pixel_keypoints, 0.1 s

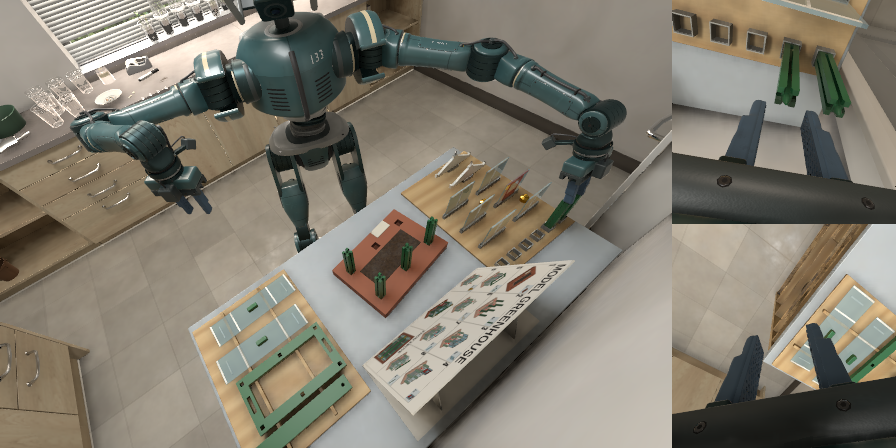R -341 -39 760, 14 58 81, 99 -1 -17, 40. L 609 -76 788, 25 70 67, 82 -52 25, 34. Base. Camera 1641, -13 -57 -81

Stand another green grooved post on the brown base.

R334424501 L749397504741448504728463504 B500500500
